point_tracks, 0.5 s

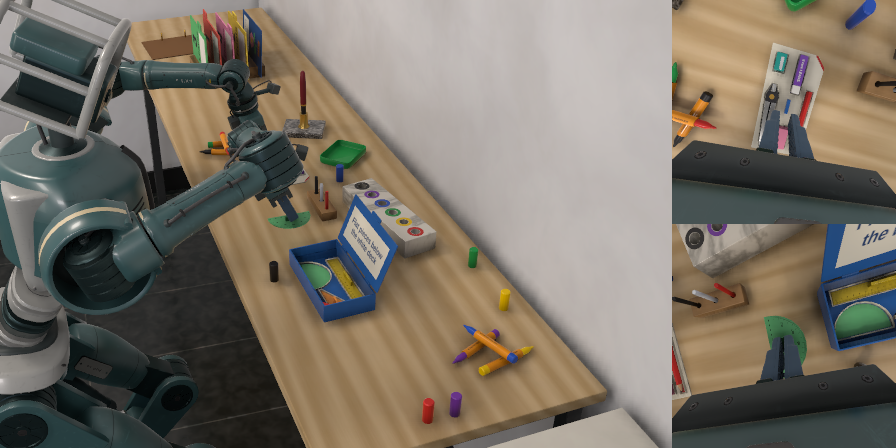R -95 -23 1783, 38 68 62, 32 53 -78, 4. L -181 -172 2020, 23 76 60, 39 50 -78, 14. Base. Camera 1020, 0 -84 -54
0: (265.3, 171.3, 1.708)
1: (288.5, 209.3, 1.792)
2: (291.6, 215.3, 1.773)
10: (244.6, 108.6, 1.947)
11: (261.6, 154.0, 2.007)
12: (257.1, 148.0, 2.033)
base: (0.000, 0.000, 0.000)

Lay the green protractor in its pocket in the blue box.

0: (283.3, 185.0, 1.645)
1: (295.7, 218.2, 1.745)
2: (303.5, 221.7, 1.735)
10: (244.7, 108.5, 1.947)
11: (261.6, 154.0, 2.007)
12: (257.2, 147.9, 2.033)
